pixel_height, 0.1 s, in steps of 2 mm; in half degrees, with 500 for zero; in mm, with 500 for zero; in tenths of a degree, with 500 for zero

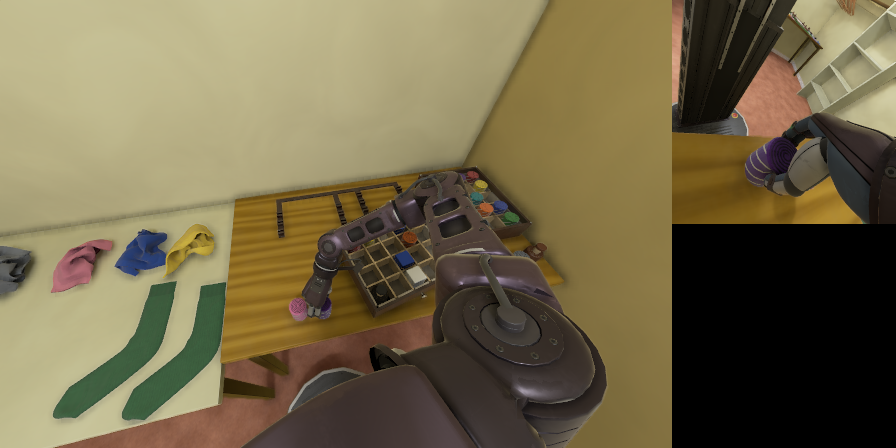R -42 639 219, 0 100 0, -47 0 -88, 37, tips 13 14 104, 20 64 105, 5 63 105, -8 34 53, -18 33 48. Base. Camera 1547, 0 78 63, 100 0 0

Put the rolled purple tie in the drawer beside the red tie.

R320296474499508500498t500501500i500499500m500499500r500500500l501500501
